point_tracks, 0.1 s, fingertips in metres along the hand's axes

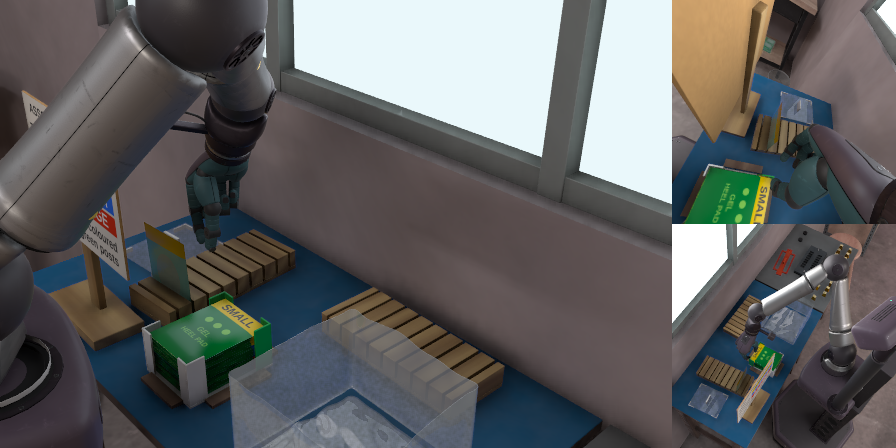R -178 19 1108, -2 97 22, -43 -21 88, 15, tips 15 26 124, 15 68 125, 6 44 74, -10 40 66, -22 40 59. Base. Camera 707, 1 -88 -48
0: (203.2, 149.3, 1.081)
1: (208.8, 239.6, 1.093)
2: (201.3, 233.9, 1.123)
3 thumb: (0.015, 0.026, 0.124)
4 index: (0.015, 0.068, 0.125)
5 middle: (0.006, 0.044, 0.074)
6 ring: (-0.010, 0.040, 0.066)
7 little: (-0.022, 0.040, 0.059)
base: (0.000, 0.000, 0.000)

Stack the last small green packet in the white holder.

0: (193.8, 141.7, 1.082)
1: (205.1, 231.2, 1.098)
2: (192.8, 226.5, 1.125)
5 middle: (0.006, 0.043, 0.074)
6 ring: (-0.010, 0.040, 0.065)
